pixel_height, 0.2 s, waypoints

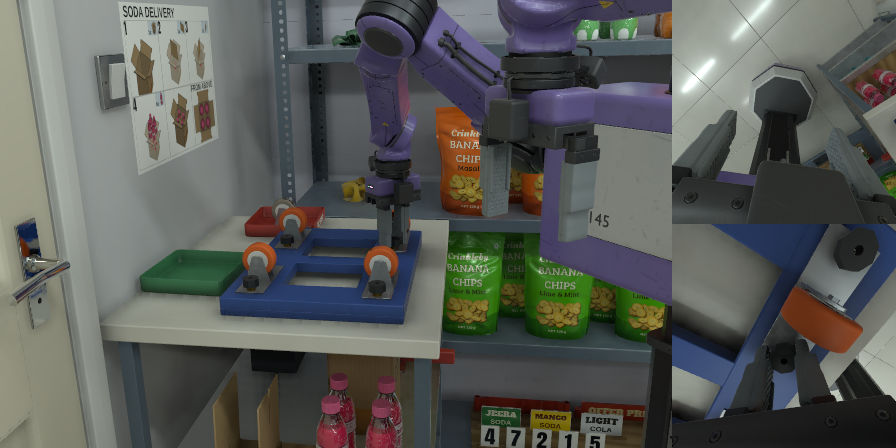R 96 391 1222, 0 100 0, 87 0 49, 25. L 186 183 634, 0 100 0, -48 0 88, 94. Base. Camera 447, -1 28 96, 100 3 0

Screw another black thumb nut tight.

R392238056500501500475 L530213265 B500500500
